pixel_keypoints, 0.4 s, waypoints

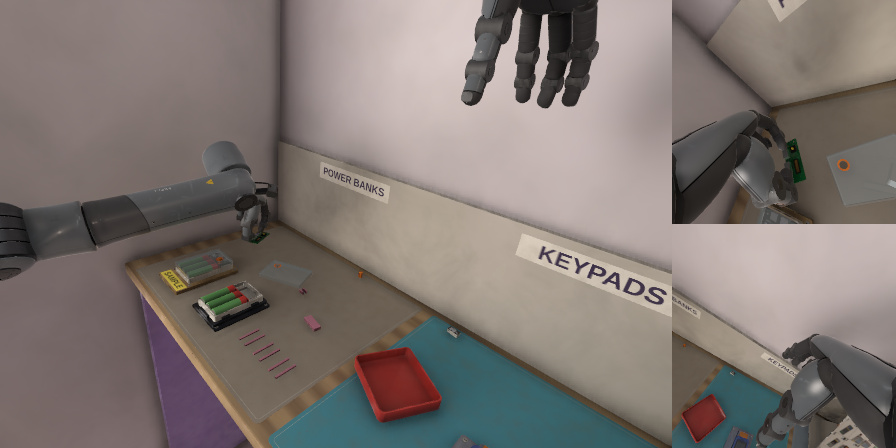R 166 -129 348, -7 91 41, 79 -20 58, 96, tips 17 -13 122, 29 106 124, 6 107 125, -18 107 121. L -191 26 845, -8 91 41, -13 40 -91, 16, tips 17 -24 108, 26 -67 109, 6 -45 64, -14 -43 56. Camera 457, 7 -91 -42

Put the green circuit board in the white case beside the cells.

R708106500636299500697301500 L418448452415526465422522444t500494497i499507497m500500500r500500500
